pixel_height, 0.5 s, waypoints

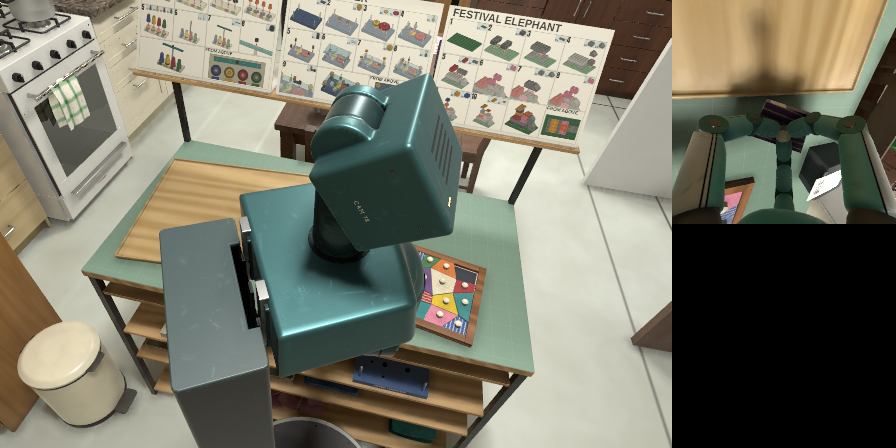R 42 889 937, 0 89 45, 48 -39 78, 11, tips 0 -14 135, 12 7 136, -12 7 136. Base. Camera 965, 5 71 70, 100 -8 0

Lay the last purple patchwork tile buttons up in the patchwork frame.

R376211076499430456489t500512492i483490485m518489484 B500500500
